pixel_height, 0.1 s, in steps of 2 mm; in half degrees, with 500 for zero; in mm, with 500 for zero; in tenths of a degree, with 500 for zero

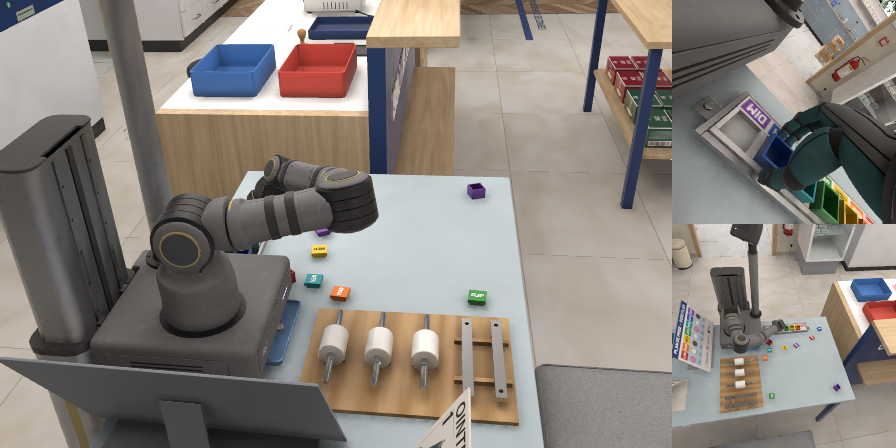R -242 810 1248, 0 100 0, -99 0 16, 41, tips 12 12 105, 18 66 105, 3 66 106. Base. Camera 1682, -3 51 86, 100 5 0

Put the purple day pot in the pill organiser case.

R240249440500500500501t500499500i500501500m500500500 B500500500
